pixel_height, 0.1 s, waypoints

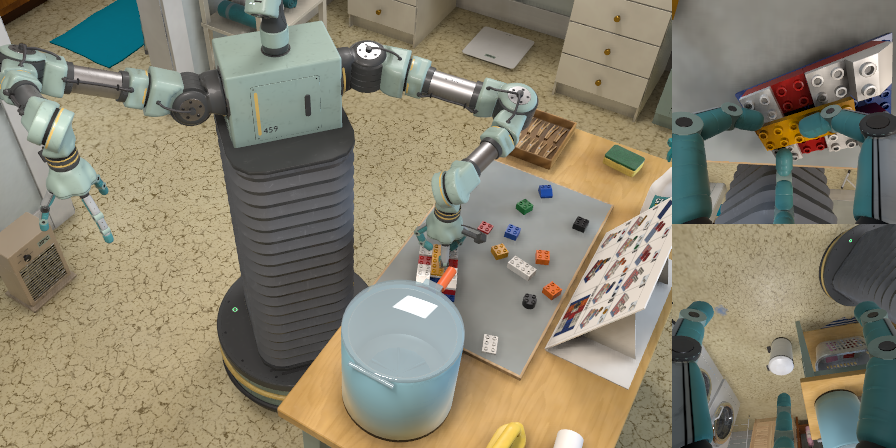R -527 1087 1051, 1 100 0, 96 -1 28, 142, tips 0 -82 147, 71 41 147, -71 41 147. L 240 1378 1194, 0 100 5, -3 5 -100, 40, tips 0 24 126, 26 -15 132, -27 -15 133. Base. Camera 1426, -1 73 69, 100 1 0

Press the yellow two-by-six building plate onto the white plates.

R085217339500500500500 L438256031506501500509t500514512i501501499m500500500 B500500500
